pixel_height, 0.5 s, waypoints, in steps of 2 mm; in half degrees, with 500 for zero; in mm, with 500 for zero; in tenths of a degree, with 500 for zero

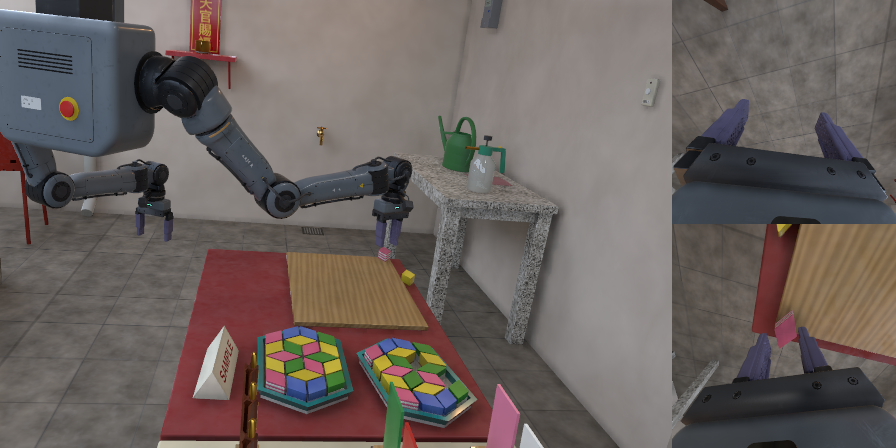R 202 516 1540, 1 100 0, -84 0 -54, 40. L -538 657 1788, 0 100 0, -96 0 30, 94. Base. Camera 1340, 3 30 95, 99 -11 0

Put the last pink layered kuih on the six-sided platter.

R384247402499500501500 L153233342
